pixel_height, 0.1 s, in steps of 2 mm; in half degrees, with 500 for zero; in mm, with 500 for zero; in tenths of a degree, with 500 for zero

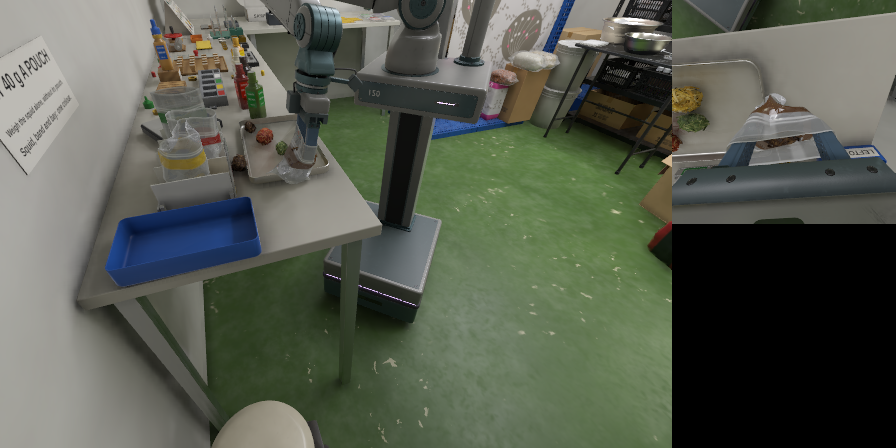R -68 319 619, -17 98 -7, 33 -1 -94, 66. Base. Camera 1236, 0 66 75, 100 0 0

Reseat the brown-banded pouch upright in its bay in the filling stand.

R304146459500500500503 B500500500
